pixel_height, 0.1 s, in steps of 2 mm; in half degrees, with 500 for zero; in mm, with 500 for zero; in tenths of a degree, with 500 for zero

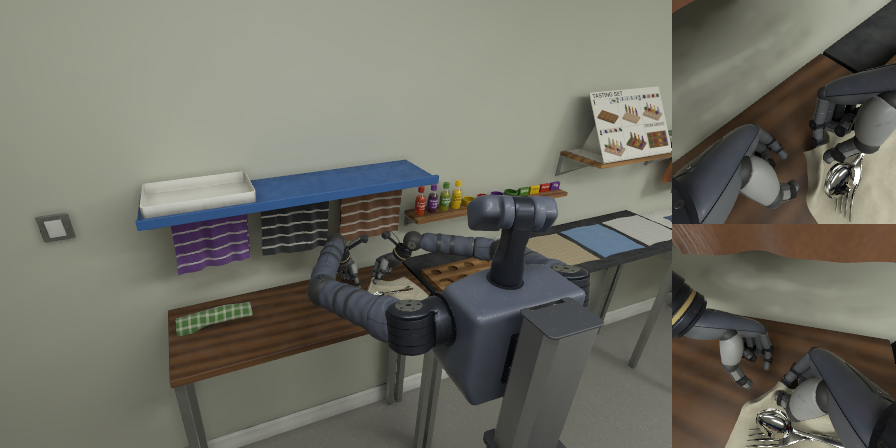R 141 912 1314, -45 77 -45, -33 32 89, 0, tips 15 42 122, 17 53 123, 6 45 63, -10 43 56, -22 42 51. L 79 933 1313, 38 85 -36, 3 -40 -92, 20, tips 15 -22 124, 15 -71 125, 6 -43 74, -10 -40 66, -21 -39 60. Base. Camera 1816, 0 45 89, 100 1 0

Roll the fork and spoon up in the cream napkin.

R374279454502499499501t503524488i505476487m500500500r500500500l501499501 L357284442502510504501t500500500i500500500m500500500r500500499l500500501 B500500500
